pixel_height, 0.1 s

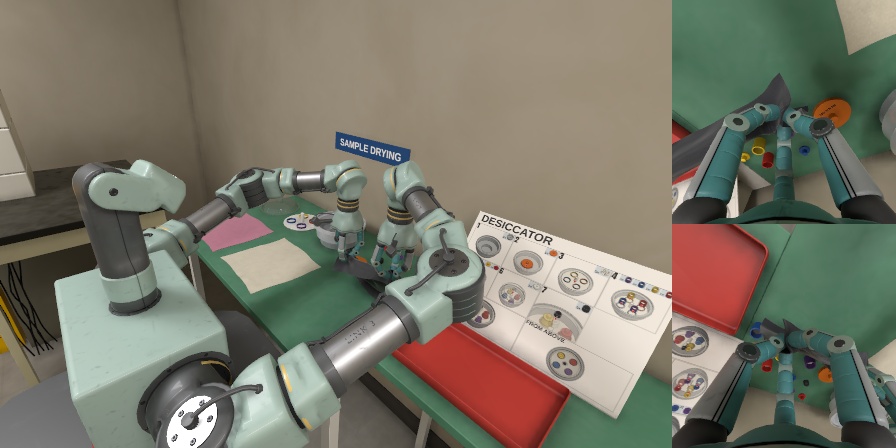R 153 458 668, 0 100 0, -65 0 76, 4, tips 0 -2 147, 12 8 142, -11 9 148. L 44 504 831, 0 100 0, -65 0 76, 4, tips 0 5 148, 11 -6 148, -11 -6 147. Base. Camera 616, 1 44 90, 100 -3 0

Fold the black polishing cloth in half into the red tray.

R387282141499500499501t500513492i498498499m518488490 L342259098500500501496t500485492i484509490m516509491 B500500500
